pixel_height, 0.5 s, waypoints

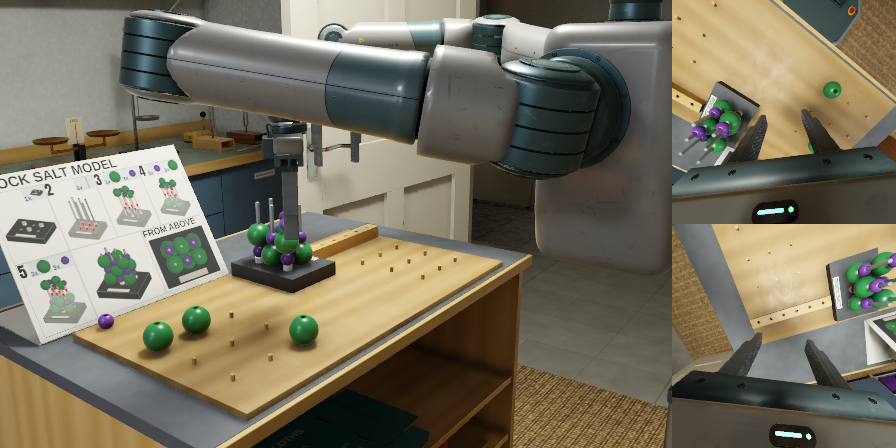R -3 287 1544, 0 100 0, -90 0 -44, 80. L -84 333 1158, -1 100 1, 6 1 -100, 64. Base. Camera 502, -1 27 96, 100 2 0

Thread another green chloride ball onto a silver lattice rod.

R336158215 L302305077500504499500 B500500500
